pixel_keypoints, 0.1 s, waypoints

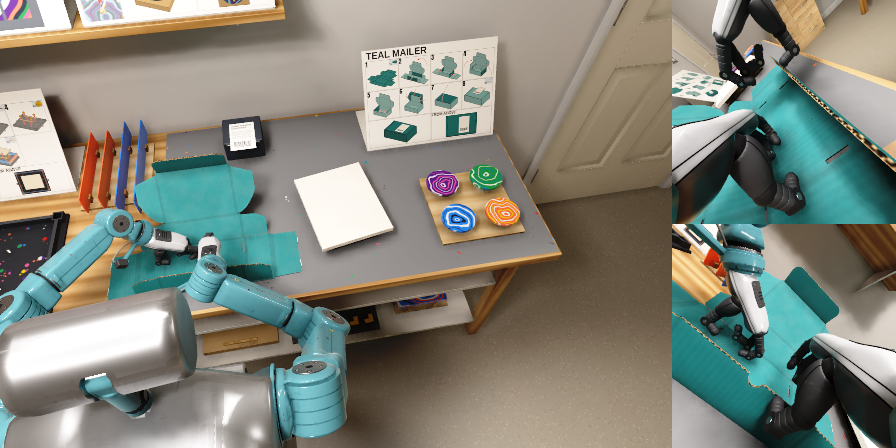R -307 95 1185, -4 36 93, -15 -92 35, 30, tips 15 16 107, 16 78 108, 6 43 74. L -419 102 1260, -2 58 82, -97 19 -16, 30, tips 15 -16 107, 16 -79 108, 6 -43 74. Base. Camera 1887, 0 -58 -82

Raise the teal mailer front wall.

R374525475385565476383533479t500500499i500501500m500500499 L335523508335562506357557508t500500500i498491504m500500500 B499501500
